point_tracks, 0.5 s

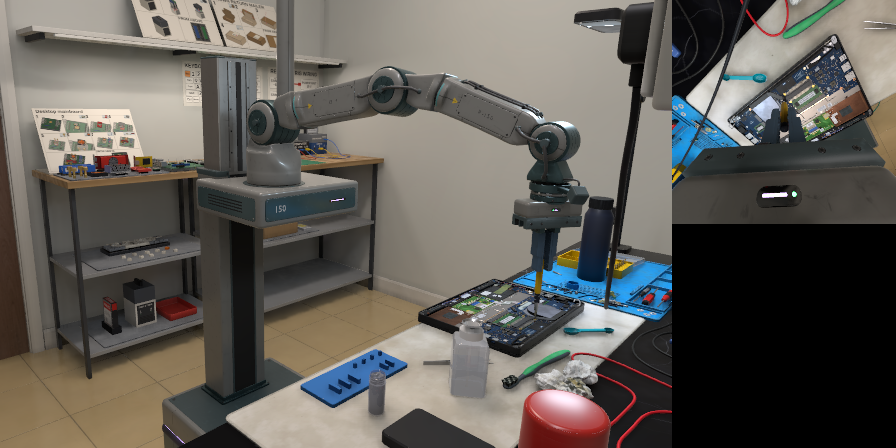R 382 74 950, -1 97 22, -98 4 -21, 10. Base. Camera 409, 2 -97 -23
0: (547.6, 199.1, 0.923)
1: (548.5, 262.5, 0.953)
2: (533.9, 263.5, 0.947)
base: (0.000, 0.000, 0.000)

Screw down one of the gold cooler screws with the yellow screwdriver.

0: (544.4, 200.7, 0.924)
1: (544.2, 265.5, 0.945)
2: (532.9, 263.7, 0.956)
